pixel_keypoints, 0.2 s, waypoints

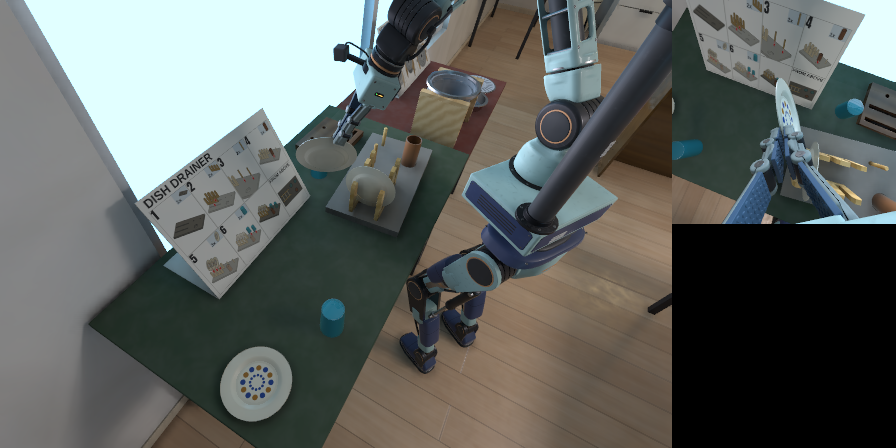R 12 -199 782, -42 52 74, -9 -84 54, 3. Base. Camera 796, 4 -64 -77

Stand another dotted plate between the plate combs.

R546275517520346515520341512
